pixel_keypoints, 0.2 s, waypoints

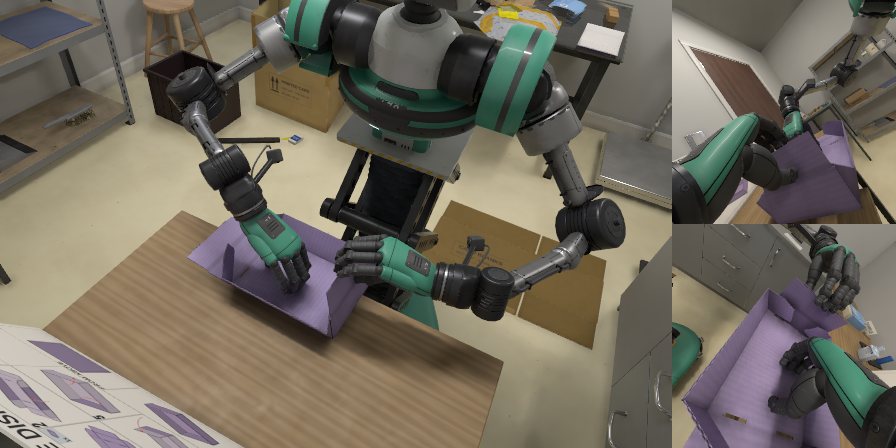R -96 85 856, -7 70 71, 83 44 -35, 50, tips 15 14 124, 21 79 125, 4 79 125, -12 80 122, -27 82 109. L 28 71 776, -78 26 57, 56 71 43, 35, tips 14 -21 125, 21 -70 125, 4 -70 125, -12 -71 122, -27 -73 110. Base. Camera 688, 8 -70 -71

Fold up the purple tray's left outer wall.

R446502505433557503460582505t501502500i500500499m500501501r500500500l500500500 L580538494524576494508546497t501494498i500501500m500500499r500500500l500500500 B500500500
